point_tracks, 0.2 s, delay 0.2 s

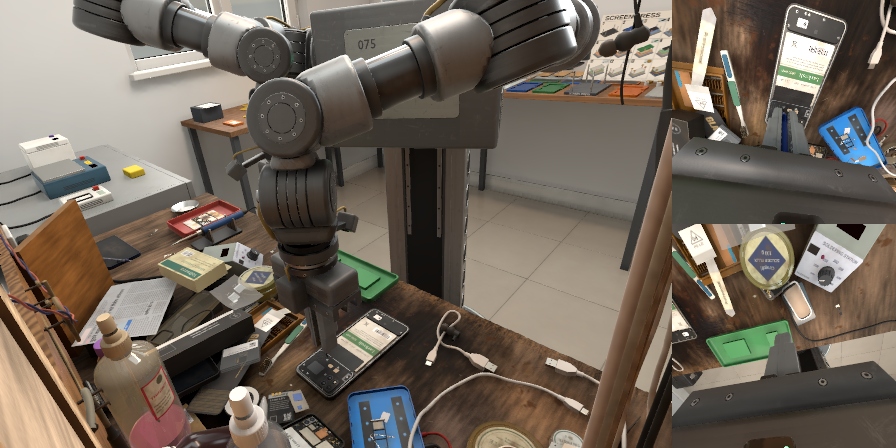R -70 5 722, 11 88 47, -68 -28 68, 0. L -16 151 529, 11 88 46, 69 27 -67, 8. Base. Camera 425, -11 -88 -47
0: (285.0, 162.4, 0.666)
1: (299.8, 227.3, 0.715)
2: (293.0, 224.1, 0.728)
10: (310.4, 261.3, 0.473)
11: (330.5, 342.3, 0.520)
12: (316.1, 332.4, 0.539)
base: (0.000, 0.000, 0.000)

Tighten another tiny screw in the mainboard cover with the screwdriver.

10: (310.8, 265.2, 0.476)
11: (328.7, 344.0, 0.525)
12: (318.5, 336.9, 0.538)
